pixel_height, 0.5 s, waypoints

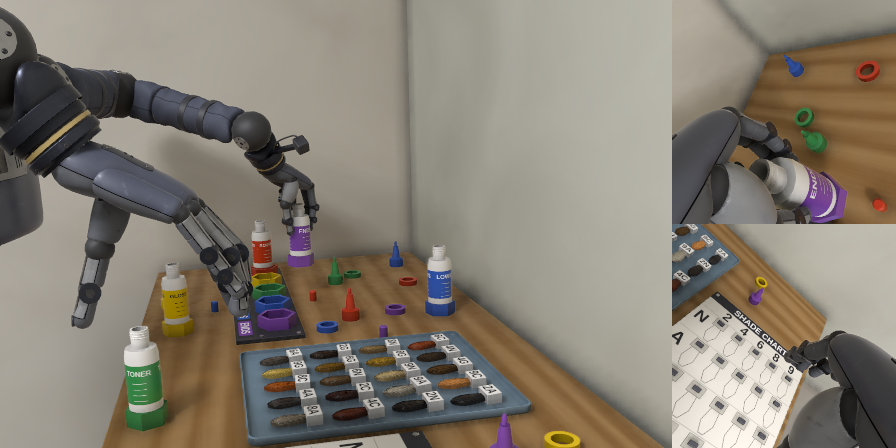R -147 158 541, 0 100 0, 97 0 26, 96, tips 15 -12 123, 21 106 124, 4 106 125, -13 107 122, -28 104 102. L -84 252 1381, 0 100 0, -59 1 -81, 34, tips 16 -19 124, 24 -67 125, 7 -67 125, -10 -43 56, -22 -42 51. Base. Camera 395, -1 18 98, 100 5 0

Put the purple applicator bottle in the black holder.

R160304238 L279247135500506500486t502475494i498511497m499511496r500500500l501501501
